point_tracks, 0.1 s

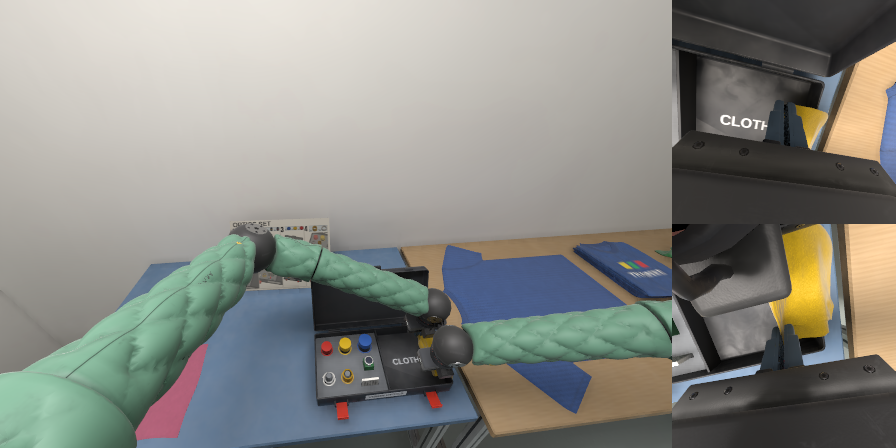R 283 420 739, 5 66 75, 99 -12 3, 4. L 274 359 830, 5 67 74, 99 -12 4, 3. Base. Camera 837, 0 -83 -55
0: (441.5, 354.3, 0.649)
1: (426.7, 365.4, 0.739)
2: (434.6, 364.3, 0.740)
10: (425.4, 316.8, 0.741)
11: (420.8, 330.5, 0.831)
12: (413.9, 331.4, 0.830)
base: (0.000, 0.000, 0.000)

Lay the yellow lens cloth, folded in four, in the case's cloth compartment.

0: (433.7, 357.7, 0.654)
1: (420.9, 368.2, 0.744)
2: (429.5, 366.9, 0.745)
10: (418.4, 319.8, 0.748)
11: (416.2, 332.8, 0.837)
12: (408.6, 334.0, 0.836)
